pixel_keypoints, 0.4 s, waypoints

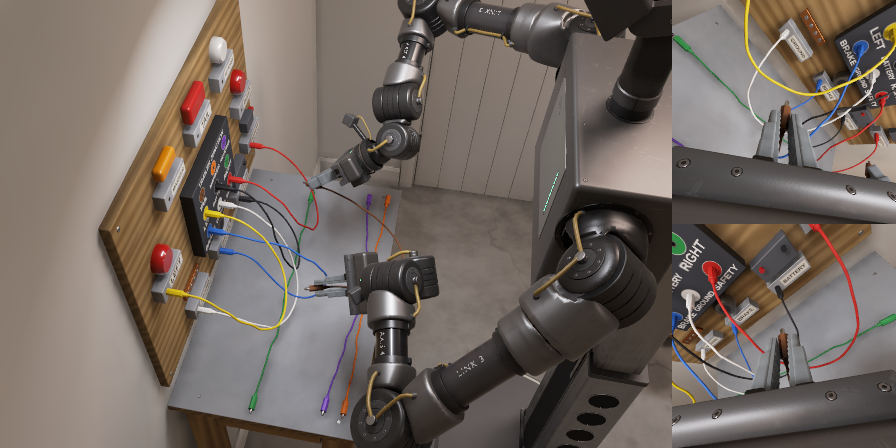R -43 -91 1523, -82 36 45, 31 -39 87, 11. L -26 122 1358, -81 13 58, -11 -99 8, 11. Base. Camera 2198, 1 -63 -78

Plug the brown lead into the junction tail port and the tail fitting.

R506353406453401396455398395 L495526464450511475448531476 B500500500
